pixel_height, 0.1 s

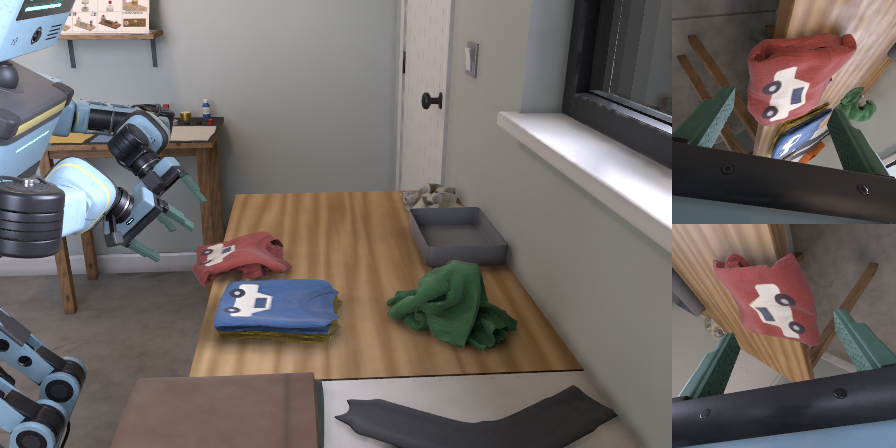R -340 509 1233, 60 69 41, -75 67 -3, 90. L -344 507 1393, 64 69 -33, 75 -66 5, 88. Base. Camera 602, 0 36 93, 100 0 0

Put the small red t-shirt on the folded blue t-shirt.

R170239093500500500500 L185212095 B501487500
